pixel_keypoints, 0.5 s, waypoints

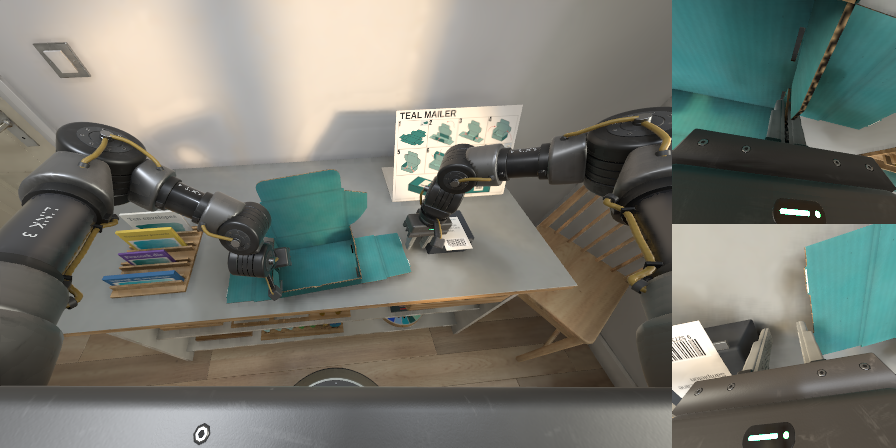R 239 60 737, -6 62 79, -99 8 -14, 36. L -171 105 714, 2 16 99, -99 16 -1, 2. Base. Head 0 53. Camera 666, 0 -61 -79

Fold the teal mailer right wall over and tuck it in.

R593496516579532513562532501 L431552502439553501443553502 B500500500
